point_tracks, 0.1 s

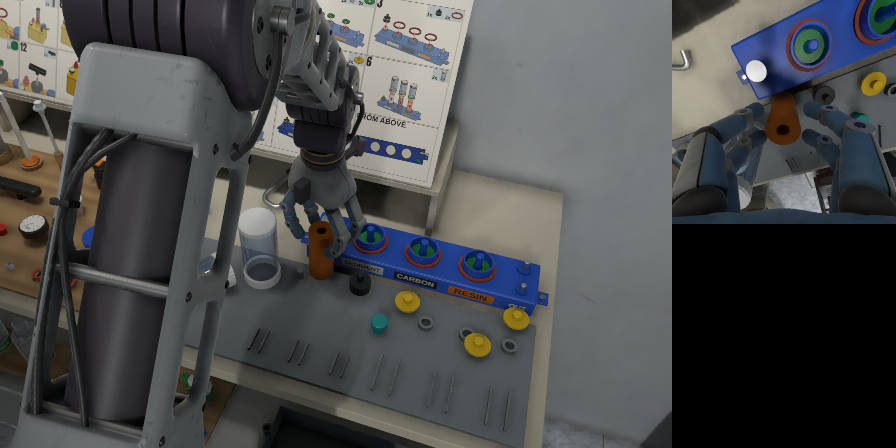R -21 15 893, -2 69 72, 78 46 -42, 42, tips 18 -29 147, 18 29 146, -18 29 146, -18 -29 146. Camera 748, 2 -70 -72
0: (321.6, 173.1, 0.807)
1: (305.6, 223.2, 0.906)
2: (337.2, 242.6, 0.880)
3: (0.018, -0.029, 0.147)
4: (0.018, 0.029, 0.146)
5: (-0.018, 0.029, 0.146)
6: (-0.018, -0.029, 0.146)

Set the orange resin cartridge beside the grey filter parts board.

0: (321.6, 173.0, 0.806)
1: (309.4, 225.4, 0.903)
2: (333.3, 240.0, 0.883)
3: (0.018, -0.025, 0.146)
4: (0.018, 0.022, 0.145)
5: (-0.018, 0.023, 0.145)
6: (-0.018, -0.022, 0.145)
